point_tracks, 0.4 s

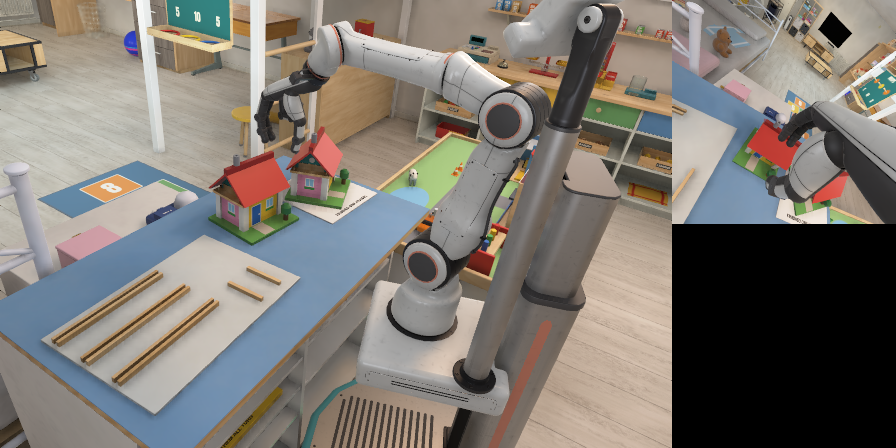R -138 -211 1241, -9 84 54, -78 -39 49, 70, tips 21 21 176, 33 112 178, 9 112 178, -14 57 94, -30 56 84. Base. Camera 819, 9 -84 -53
0: (281.7, 92.5, 1.176)
1: (293.6, 144.8, 1.219)
2: (267.7, 133.8, 1.262)
3: (0.021, 0.021, 0.176)
4: (0.033, 0.112, 0.178)
5: (0.009, 0.112, 0.178)
6: (-0.014, 0.057, 0.094)
7: (-0.030, 0.056, 0.084)
base: (0.000, 0.000, 0.000)

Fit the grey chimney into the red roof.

done
